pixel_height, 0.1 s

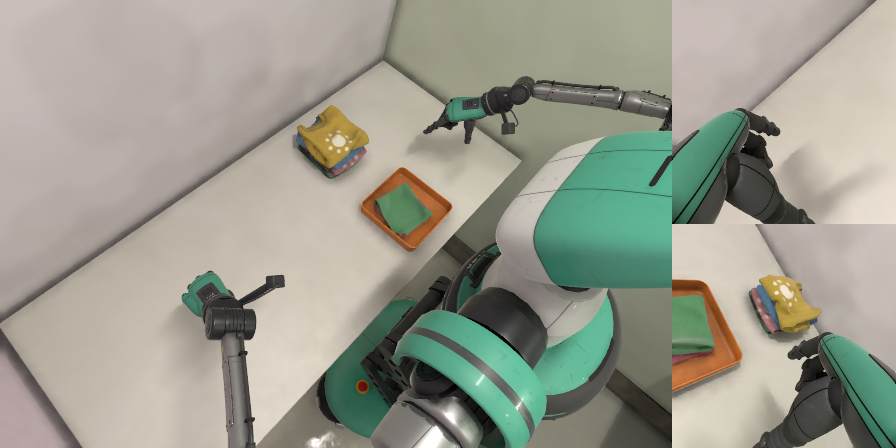R 390 824 725, -3 100 6, -98 -4 18, 73, tips 15 -13 123, 15 106 124, 7 44 74, -10 40 66, -21 39 60. L -163 825 241, -1 100 3, 65 3 -76, 71, tips 15 12 123, 15 -105 124, 7 -43 74, -10 -40 66, -22 -39 60. Base. Camera 992, 9 88 46, 100 -10 0

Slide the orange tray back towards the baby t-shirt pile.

R445131172498512501499t500500500i500500499m500499499r500500500l501500499 L219299168500500500499t500500500i500500500m500500500l500500500
